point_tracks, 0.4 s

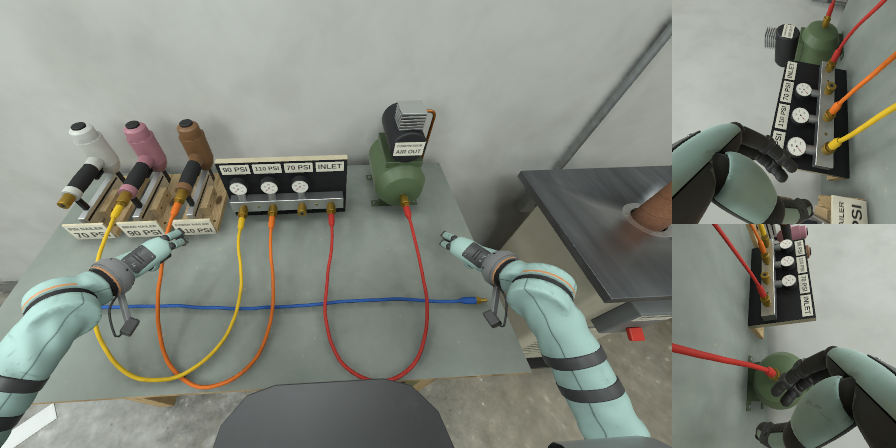R 260 55 605, 20 3 98, -74 -65 17, 26, tips 13 20 104, 20 59 106, 5 59 105. L -336 50 574, -14 -4 99, -67 74 -6, 26, tips 13 -20 105, 20 -58 105, 6 -59 105. Base. Head -3 49. Camera 642, 0 -62 -78
0: (469.7, 252.8, 0.487)
1: (463.2, 255.5, 0.601)
2: (446.0, 241.5, 0.609)
3: (0.013, 0.020, 0.104)
4: (0.020, 0.059, 0.106)
5: (0.005, 0.059, 0.105)
10: (140.6, 256.7, 0.455)
11: (164.7, 255.6, 0.573)
12: (180.6, 238.9, 0.576)
13: (0.013, -0.020, 0.105)
14: (0.020, -0.058, 0.105)
15: (0.006, -0.059, 0.105)
base: (0.000, 0.000, 0.000)
head: (-0.053, 0.855)

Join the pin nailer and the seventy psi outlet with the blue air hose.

0: (469.6, 263.0, 0.488)
1: (474.2, 270.3, 0.591)
2: (458.9, 253.2, 0.606)
10: (90.3, 262.7, 0.454)
11: (113.3, 265.5, 0.563)
12: (128.9, 246.5, 0.572)
13: (0.013, -0.019, 0.104)
14: (0.020, -0.059, 0.105)
head: (-0.051, 0.854)
